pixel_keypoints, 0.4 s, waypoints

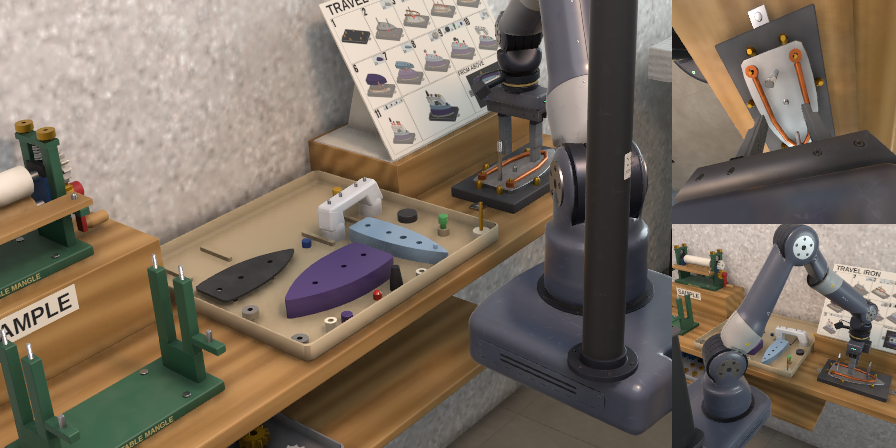R 331 -131 2010, 8 90 44, -71 -25 65, 51. Base. Camera 850, -8 -90 -44

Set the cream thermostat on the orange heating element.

R693313430700420435687408430 B500500500
